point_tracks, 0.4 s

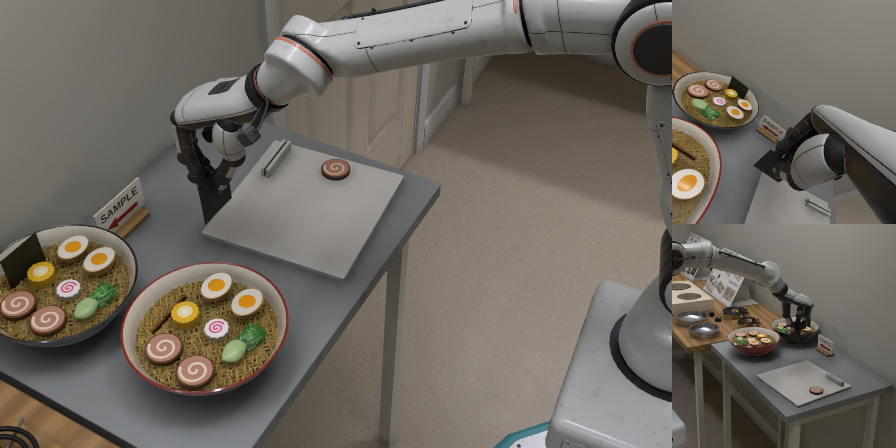R -186 -68 1209, -8 68 73, -89 -38 26, 0, tips 21 55 176, 34 73 178, 9 72 177, -15 61 79, -31 60 72. Camera 955, -1 -72 -70
0: (208.1, 114.6, 1.121)
1: (216.5, 179.8, 1.206)
2: (205.2, 174.9, 1.211)
3: (0.021, 0.055, 0.176)
4: (0.034, 0.073, 0.178)
5: (0.009, 0.072, 0.177)
6: (-0.015, 0.061, 0.079)
7: (-0.031, 0.060, 0.072)

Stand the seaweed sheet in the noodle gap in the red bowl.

0: (176.6, 162.2, 1.051)
1: (187.0, 227.7, 1.136)
2: (175.2, 222.1, 1.141)
3: (0.023, 0.067, 0.172)
4: (0.032, 0.069, 0.176)
5: (0.008, 0.068, 0.175)
6: (-0.015, 0.062, 0.079)
